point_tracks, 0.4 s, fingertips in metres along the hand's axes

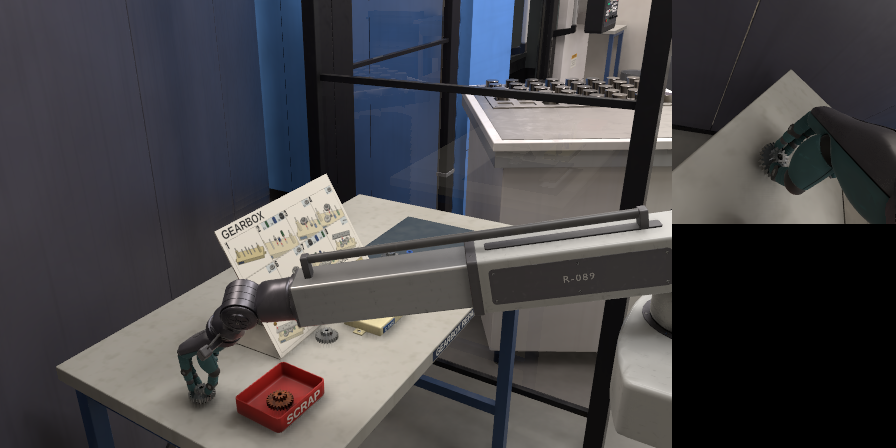R -258 308 1200, 3 92 39, -85 -18 50, 19, tips 16 30 122, 24 64 123, 6 64 123, -8 28 64, -17 31 56. Base. Camera 778, -3 -92 -39
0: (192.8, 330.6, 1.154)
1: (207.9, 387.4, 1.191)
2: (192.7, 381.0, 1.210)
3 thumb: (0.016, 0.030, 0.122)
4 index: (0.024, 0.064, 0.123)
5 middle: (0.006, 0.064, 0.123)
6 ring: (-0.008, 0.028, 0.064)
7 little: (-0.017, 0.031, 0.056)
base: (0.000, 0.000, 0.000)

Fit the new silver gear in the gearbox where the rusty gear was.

0: (191.2, 316.1, 1.142)
1: (203.7, 372.7, 1.182)
2: (194.1, 368.9, 1.194)
3 thumb: (0.017, 0.043, 0.118)
4 index: (0.023, 0.058, 0.122)
5 middle: (0.006, 0.058, 0.121)
6 ring: (-0.008, 0.028, 0.063)
7 little: (-0.017, 0.032, 0.057)
